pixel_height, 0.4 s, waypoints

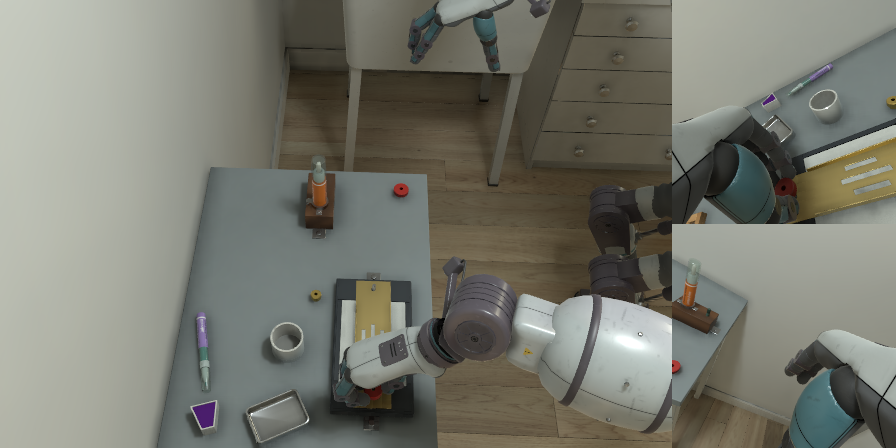R 219 877 1009, 0 100 0, -98 0 20, 119, tips 21 -14 152, 30 130 154, 6 130 155. L 59 996 421, -1 100 0, 98 1 18, 18, tips 22 -40 153, 34 -79 154, 9 -78 154. Base. Camera 1054, 0 81 59, 100 0 0

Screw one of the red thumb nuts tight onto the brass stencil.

R454057177 L374389049500500500485t501488497i499506498m500506498
